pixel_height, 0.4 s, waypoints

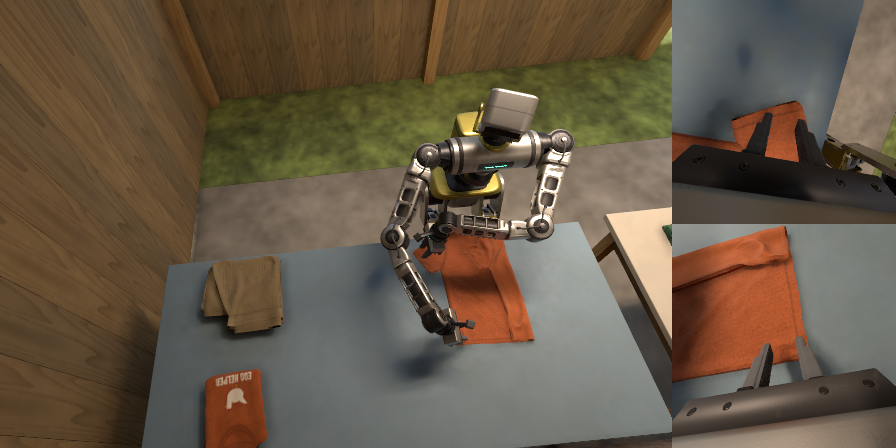R 346 1381 385, 59 81 5, 8 0 -100, 33. L 251 1379 699, -26 97 -3, -8 1 100, 33. Base. Camera 1426, -6 85 52, 100 6 0

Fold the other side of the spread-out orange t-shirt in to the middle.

R459334018502500479500 L422255017501500499500 B500500500
